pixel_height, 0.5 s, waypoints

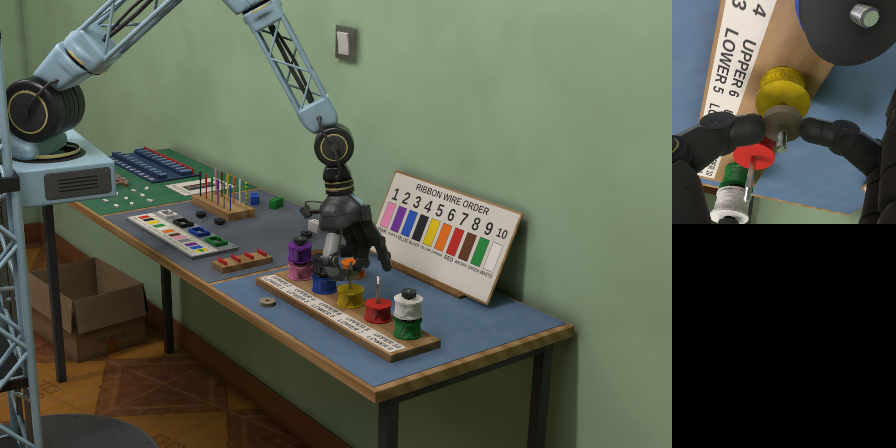R 39 739 1943, 14 99 -9, 55 0 84, 27, tips 0 -28 157, 30 103 174, 0 23 160, -30 95 176. Base. Camera 821, 0 31 95, 100 -1 0

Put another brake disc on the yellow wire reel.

R350286056500500500485t500505498i500505497m500493497r500500500 B500500500
